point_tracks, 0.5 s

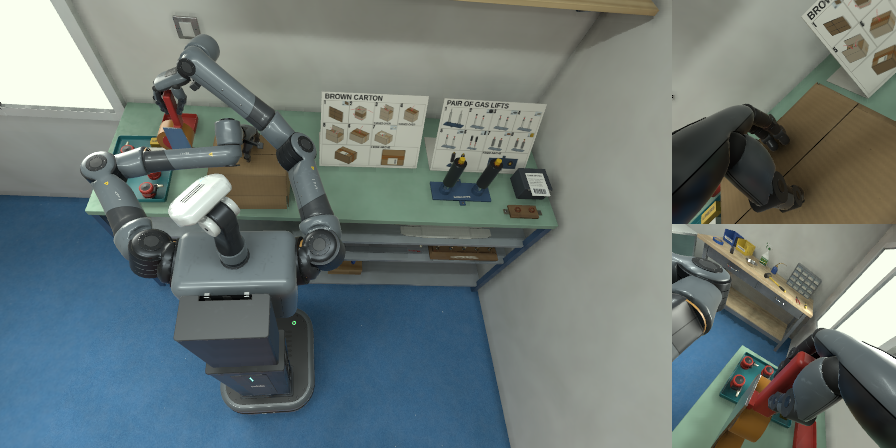R -489 -344 1090, -19 55 81, -98 -12 -15, 16, tips 18 28 123, 25 60 125, 6 61 125, -13 51 119. L -295 -256 1271, -8 49 87, -13 86 -50, 58, tips 16 -10 123, 27 -83 124, 6 -86 124, -16 -86 121. Base. Camera 2044, 8 -50 -86
0: (163.6, 72.2, 0.992)
1: (177.5, 108.8, 1.092)
2: (164.9, 106.8, 1.087)
3: (0.018, 0.028, 0.123)
4: (0.025, 0.060, 0.125)
5: (0.006, 0.061, 0.125)
6: (-0.013, 0.051, 0.119)
10: (245.8, 124.4, 1.167)
11: (247.5, 158.0, 1.252)
12: (253.0, 141.0, 1.291)
13: (0.016, -0.010, 0.123)
14: (0.027, -0.083, 0.124)
15: (0.006, -0.086, 0.124)
16: (-0.016, -0.086, 0.121)
base: (0.000, 0.000, 0.000)

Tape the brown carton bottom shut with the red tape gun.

0: (164.1, 73.5, 0.998)
1: (175.6, 109.5, 1.097)
2: (168.2, 108.3, 1.094)
3: (0.022, 0.060, 0.111)
4: (0.023, 0.036, 0.114)
5: (0.006, 0.049, 0.119)
10: (246.3, 126.7, 1.177)
11: (247.6, 160.3, 1.261)
12: (253.2, 142.8, 1.301)
13: (0.017, -0.008, 0.123)
14: (0.027, -0.085, 0.125)
